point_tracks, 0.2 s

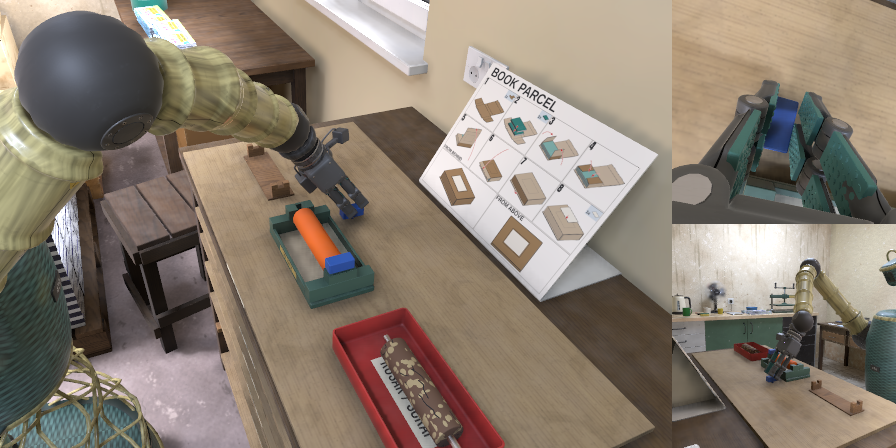R 30 -47 1086, 52 52 68, 40 56 -73, 21. Camera 675, 1 -80 -60
0: (318.0, 164.4, 1.004)
1: (345.9, 194.5, 1.100)
2: (354.4, 205.2, 1.071)

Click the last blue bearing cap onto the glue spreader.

0: (316.9, 150.3, 0.985)
1: (346.4, 183.3, 1.078)
2: (352.9, 191.3, 1.056)
